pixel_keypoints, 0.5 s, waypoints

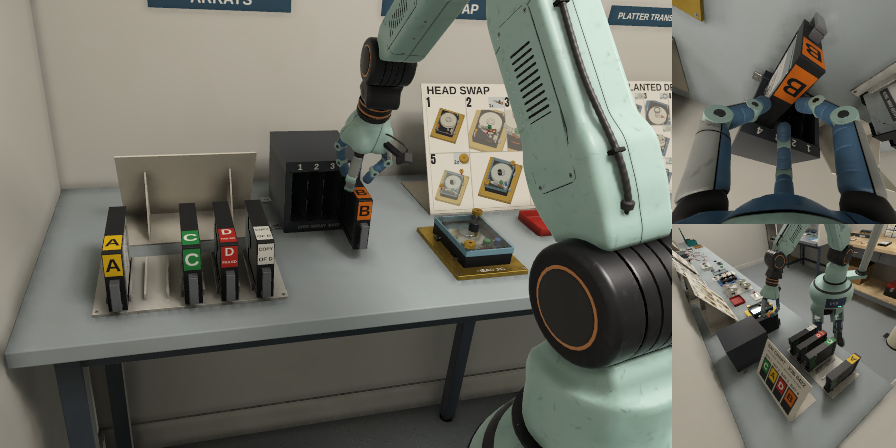R 35 -89 1090, -19 66 72, -96 4 -28, 32, tips 0 -26 147, 20 12 147, -20 12 147. Camera 560, 7 -89 -45

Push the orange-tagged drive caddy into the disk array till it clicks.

R558382428550458432531459436t500508500i494496499m507496499
